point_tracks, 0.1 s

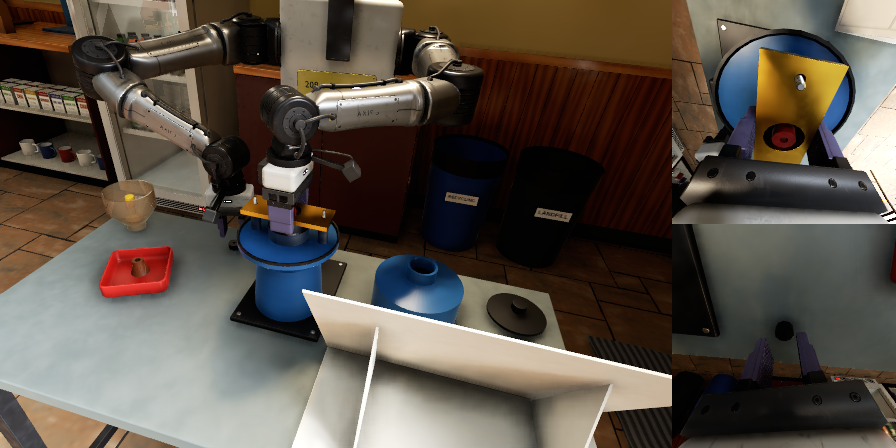R -232 11 875, -7 84 54, -100 -3 -8, 32. L -80 -15 664, -6 84 54, -27 51 -82, 58. Camera 552, 6 -84 -54
0: (227.8, 180.1, 0.810)
1: (243.9, 228.0, 0.877)
2: (220.7, 227.5, 0.873)
10: (288.1, 148.1, 0.600)
11: (279.6, 225.7, 0.633)
12: (296.3, 203.6, 0.696)

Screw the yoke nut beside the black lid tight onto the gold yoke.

0: (227.8, 180.1, 0.810)
1: (243.9, 228.1, 0.877)
2: (220.7, 227.5, 0.873)
10: (287.6, 148.8, 0.600)
11: (277.0, 228.5, 0.627)
12: (297.6, 202.5, 0.702)
